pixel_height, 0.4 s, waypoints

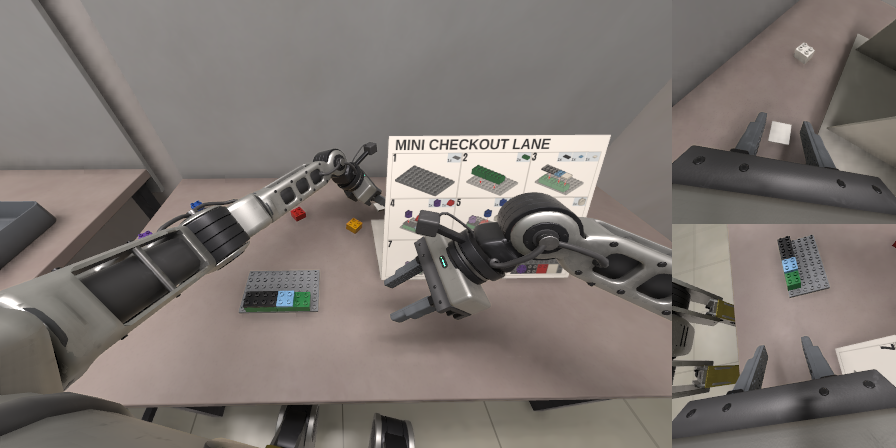R 99 351 172, -59 81 -2, -2 0 100, 48. L 131 417 511, 70 67 26, 35 0 -94, 48. Base. Camera 457, 0 72 70, 100 0 0

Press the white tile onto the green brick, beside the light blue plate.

R395297106 L379202017 B500500500
